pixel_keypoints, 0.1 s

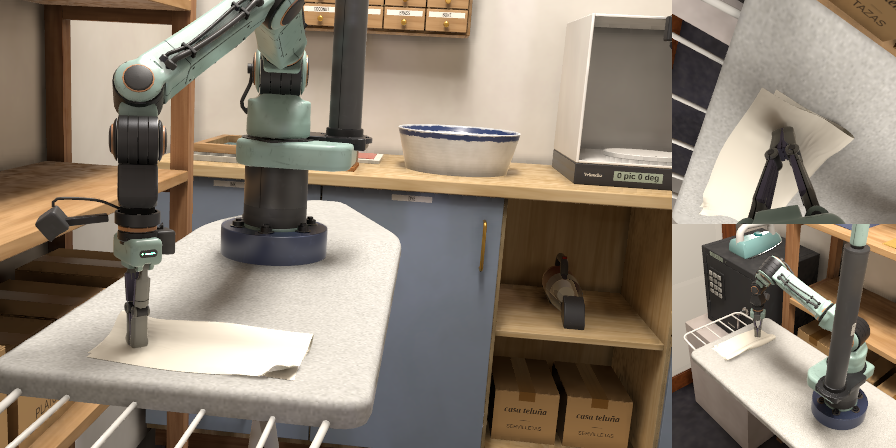R -210 112 835, -5 98 18, -60 -18 78, 0. Camera 1179, 5 -98 -19

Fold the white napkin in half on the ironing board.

R304490509307659509300651509
